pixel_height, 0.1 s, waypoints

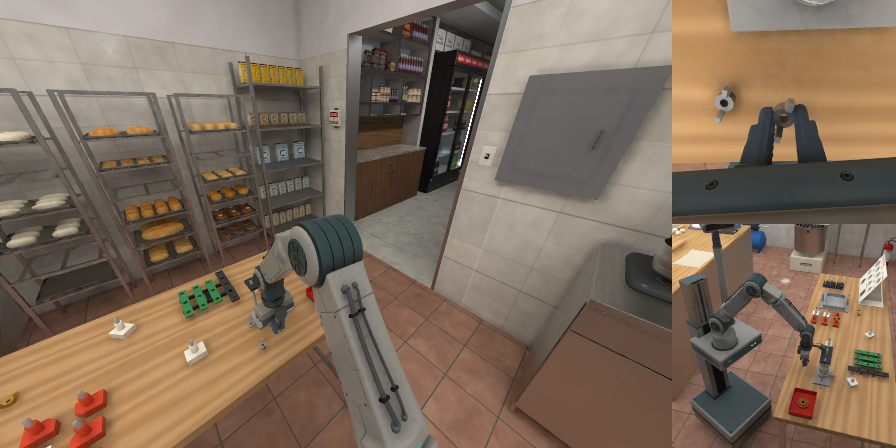R -191 648 498, 0 100 0, 72 1 70, 17. Base. Camera 697, 0 47 89, 100 0 0

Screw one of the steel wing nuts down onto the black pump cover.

R275311121500499500483 B500500500
